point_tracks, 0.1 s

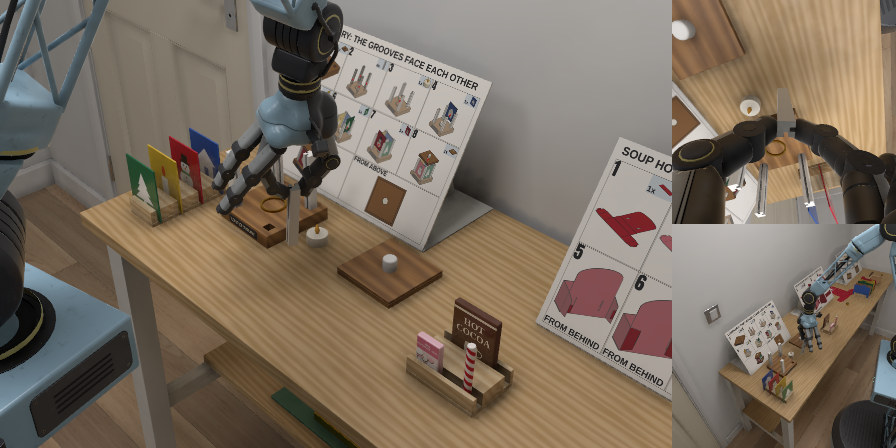R -65 -59 1342, -8 74 66, -95 16 -29, 9, tips 0 -17 175, 30 115 165, 0 15 177, -30 109 169. Camera 875, -1 -82 -57
0: (296.5, 120.6, 1.262)
1: (301.7, 183.2, 1.346)
2: (283.7, 185.9, 1.338)
3: (0.000, -0.017, 0.175)
4: (0.030, 0.115, 0.165)
5: (0.000, 0.015, 0.177)
6: (-0.030, 0.109, 0.169)

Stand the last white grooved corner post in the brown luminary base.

0: (290.2, 110.4, 1.282)
1: (293.4, 175.9, 1.359)
2: (280.6, 175.4, 1.358)
3: (0.000, -0.007, 0.172)
4: (0.030, 0.107, 0.170)
5: (0.000, -0.001, 0.171)
6: (-0.030, 0.101, 0.174)
